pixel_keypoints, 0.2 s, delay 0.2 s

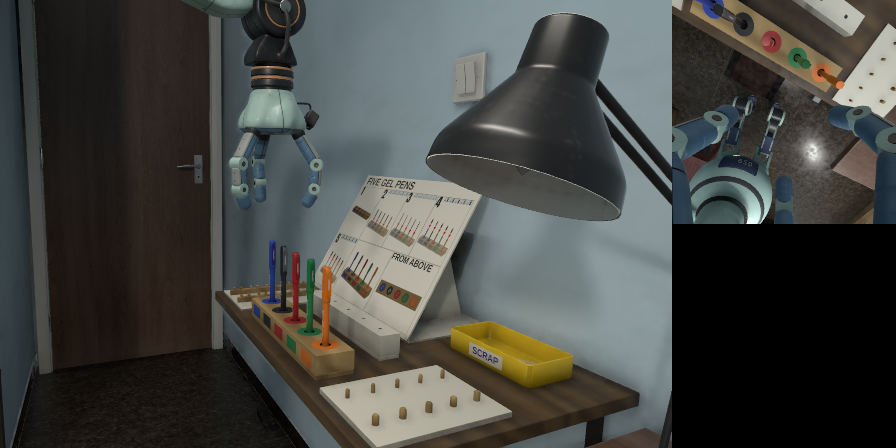R -93 -40 732, -3 99 14, 43 14 -89, 89, tips 0 -53 147, 45 26 147, -45 26 147. Base. Camera 309, 2 -99 -13

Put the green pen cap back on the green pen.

R434329498421451500446461494t500500500i501500500m500500500 B500500500
